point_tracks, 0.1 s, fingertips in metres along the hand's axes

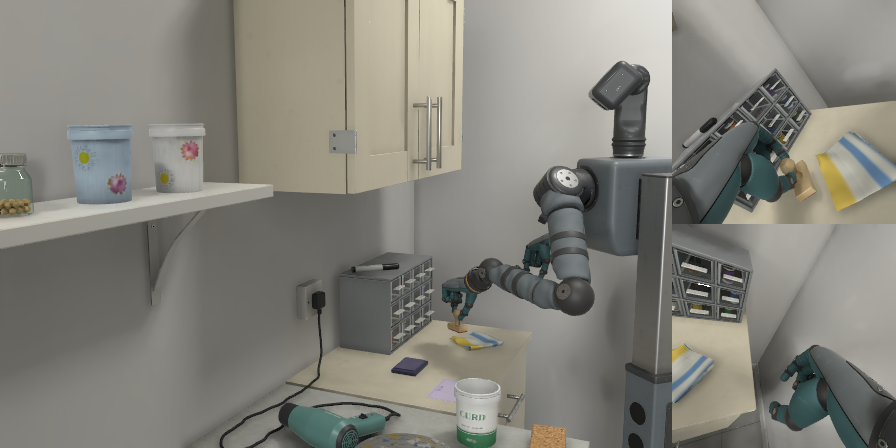R 574 147 1979, -14 99 7, -46 -13 88, 20, tips 15 23 124, 15 71 126, 6 43 75, -10 40 66, -21 39 60. L 329 238 1847, -13 89 44, 39 45 -80, 8, tips 15 -31 124, 16 -63 125, 7 -45 62, -10 -42 56, -22 -41 51. Camera 621, -1 -99 -15
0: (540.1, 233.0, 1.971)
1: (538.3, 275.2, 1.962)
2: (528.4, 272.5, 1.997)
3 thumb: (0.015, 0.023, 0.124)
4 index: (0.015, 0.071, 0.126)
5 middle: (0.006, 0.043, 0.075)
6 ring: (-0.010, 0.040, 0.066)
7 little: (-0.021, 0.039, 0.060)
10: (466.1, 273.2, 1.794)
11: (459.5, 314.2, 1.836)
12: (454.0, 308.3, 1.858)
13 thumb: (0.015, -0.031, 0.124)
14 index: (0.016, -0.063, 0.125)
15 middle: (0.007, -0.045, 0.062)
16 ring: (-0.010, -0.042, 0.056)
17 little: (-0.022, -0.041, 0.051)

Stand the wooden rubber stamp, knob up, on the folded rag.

0: (540.2, 233.0, 1.972)
1: (538.4, 275.2, 1.962)
2: (528.6, 272.6, 1.997)
4 index: (0.015, 0.071, 0.125)
5 middle: (0.006, 0.044, 0.075)
7 little: (-0.021, 0.039, 0.059)
10: (475.8, 271.1, 1.826)
11: (469.4, 310.3, 1.872)
12: (466.0, 306.1, 1.889)
13 thumb: (0.017, -0.046, 0.119)
14 index: (0.018, -0.047, 0.120)
17 little: (-0.021, -0.040, 0.052)
